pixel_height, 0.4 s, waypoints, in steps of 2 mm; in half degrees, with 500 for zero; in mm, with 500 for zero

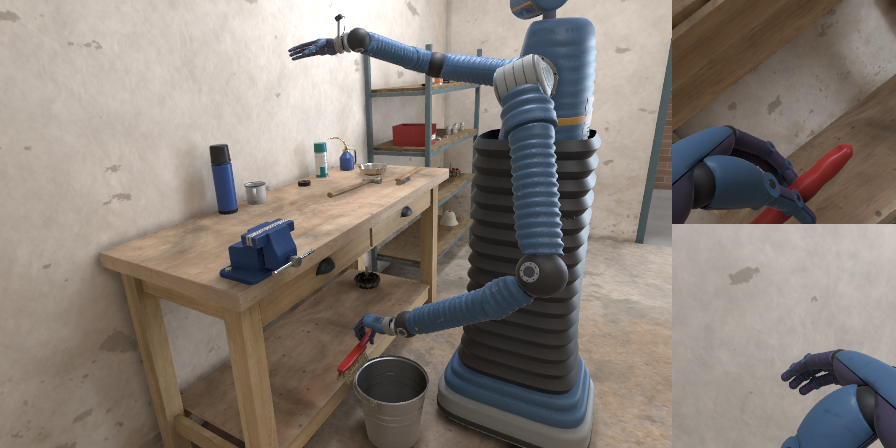R -139 -114 1743, -89 26 -38, -41 -11 90, 116, tips 15 -27 139, 23 111 142, 6 111 142, -11 111 137. L 61 904 1336, -28 88 38, 75 45 -49, 20, tips 16 -22 145, 22 -59 141, 8 -55 143, -10 -56 138. Camera 1340, -2 32 95, 100 6 0

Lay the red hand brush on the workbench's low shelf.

R297052727 L336345177499500500485t498460494i499514495m497520488r500510496
